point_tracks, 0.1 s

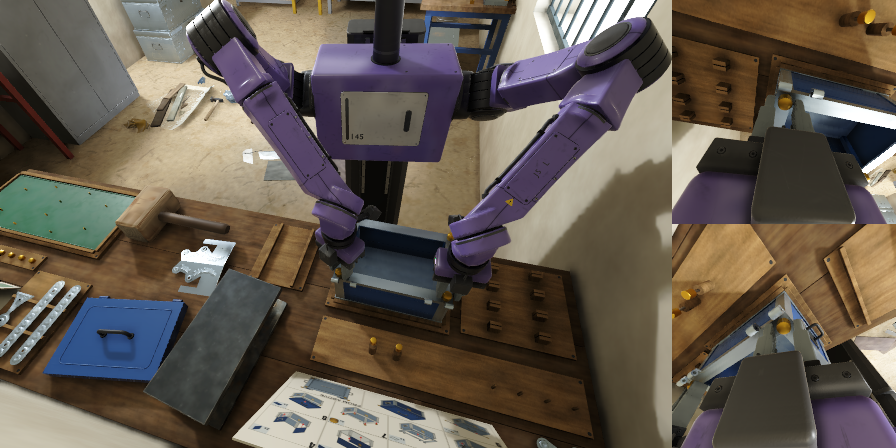R 12 101 722, 4 62 78, -74 -51 44, 27. L 241 144 675, 4 62 78, -97 -15 17, 26. Base. Camera 765, -4 -62 -78
0: (338.4, 236.3, 0.628)
1: (348.0, 273.2, 0.712)
2: (332.5, 261.3, 0.733)
10: (463.2, 260.5, 0.581)
11: (436.5, 288.3, 0.679)
12: (459.0, 292.3, 0.671)
base: (0.000, 0.000, 0.000)

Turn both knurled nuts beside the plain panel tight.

0: (337.1, 235.6, 0.629)
1: (350.5, 268.3, 0.719)
2: (327.6, 264.8, 0.727)
10: (460.9, 260.2, 0.581)
11: (436.1, 293.5, 0.671)
12: (455.4, 286.7, 0.679)
